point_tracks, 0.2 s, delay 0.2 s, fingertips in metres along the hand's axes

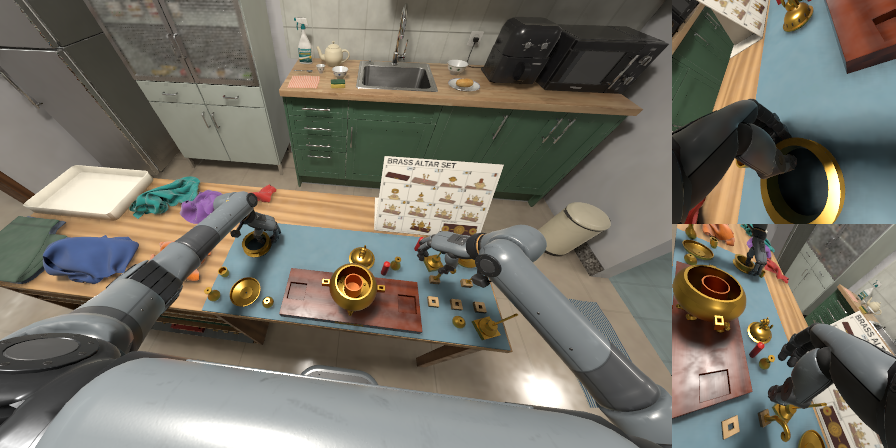R 273 108 631, 1 62 79, -64 -60 48, 42, tips 17 18 124, 26 76 125, 6 76 124, -13 40 67. L -269 61 880, -17 65 74, -92 17 -36, 20, tips 17 -28 124, 25 -65 125, 6 -66 124, -13 -40 67. Base. Camera 772, 0 -60 -80
0: (448.7, 237.2, 0.537)
1: (441.6, 269.2, 0.616)
2: (422.9, 254.0, 0.646)
3 thumb: (0.017, 0.018, 0.124)
4 index: (0.026, 0.076, 0.125)
5 middle: (0.006, 0.076, 0.124)
6 ring: (-0.013, 0.040, 0.067)
10: (264.7, 218.2, 0.792)
11: (261.2, 239.6, 0.873)
12: (271.8, 237.7, 0.887)
13 thumb: (0.017, -0.028, 0.124)
14 index: (0.025, -0.065, 0.125)
15 middle: (0.006, -0.066, 0.124)
16 ring: (-0.013, -0.040, 0.067)
base: (0.000, 0.000, 0.000)

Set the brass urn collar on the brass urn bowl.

3 thumb: (0.017, 0.017, 0.124)
10: (264.5, 218.2, 0.792)
11: (262.5, 239.4, 0.875)
12: (270.1, 237.9, 0.885)
13 thumb: (0.017, -0.036, 0.124)
14 index: (0.024, -0.056, 0.125)
15 middle: (0.006, -0.066, 0.125)
16 ring: (-0.013, -0.041, 0.067)
